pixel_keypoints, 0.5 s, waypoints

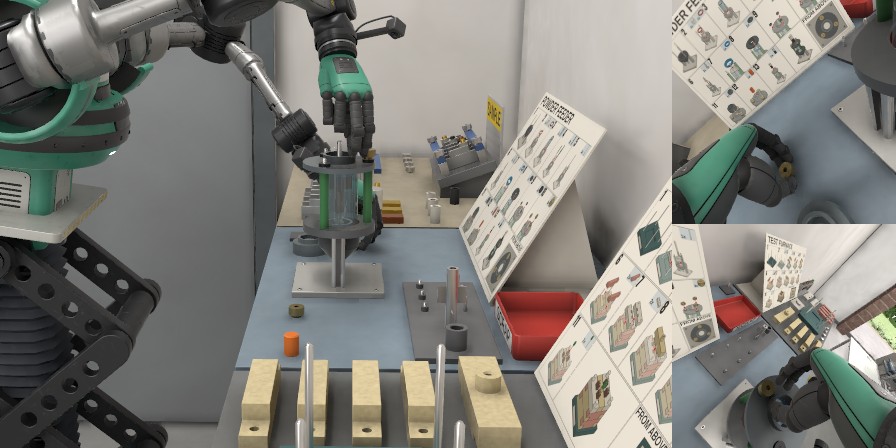R 29 -119 1414, -1 96 27, 23 27 -94, 23, tips 15 28 124, 24 66 125, 7 66 125, -10 40 66, -21 39 59. L 32 31 1650, 0 96 27, -100 0 2, 17, tips 15 -30 124, 24 -62 126, 6 -63 125, -10 -42 56, -22 -41 51. Base. Camera 475, 1 -97 -26

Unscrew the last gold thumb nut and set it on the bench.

R545265502538379503547388500t499499501i500500500m500499500r500500500l500500500 L517396495504497494532497494t500505500i500494500m500494500r500501506l500502505 B500500500
